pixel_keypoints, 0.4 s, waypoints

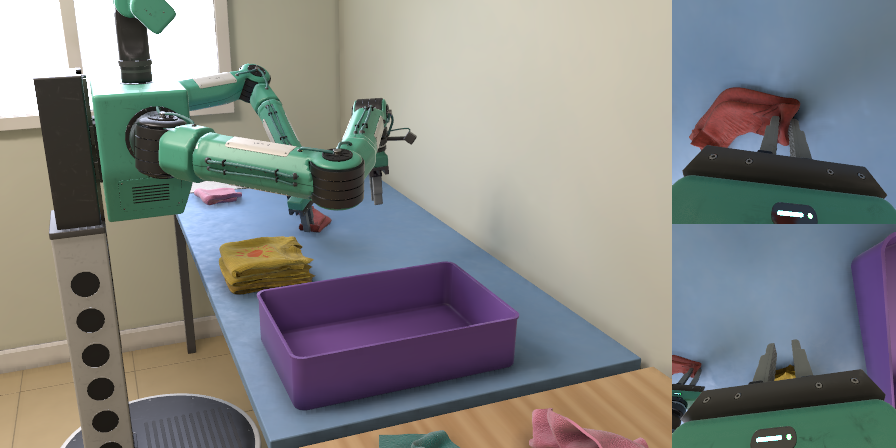R 100 -65 1724, 9 92 37, 16 35 -92, 23. L -82 4 2109, 14 81 57, -39 58 -72, 16. Base. Camera 740, -2 -94 -34

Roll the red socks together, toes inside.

R536389500 L464454499470505504474496500 B500500500
